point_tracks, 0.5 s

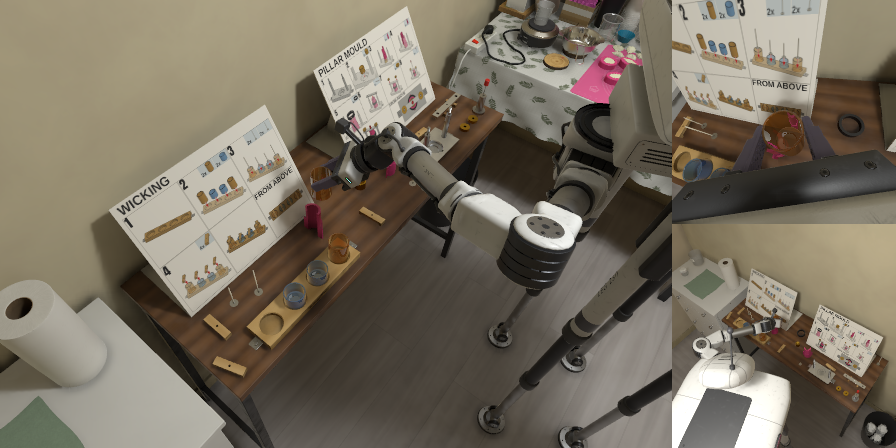R -34 -108 1081, -72 25 65, 28 -76 59, 49. Base. Camera 961, 0 -61 -79
0: (359.0, 159.0, 1.003)
1: (315.8, 187.0, 1.061)
2: (324.6, 166.2, 1.101)
base: (0.000, 0.000, 0.000)

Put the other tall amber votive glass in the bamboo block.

0: (355.4, 196.6, 0.937)
1: (311.1, 228.5, 0.989)
2: (315.1, 207.1, 1.025)
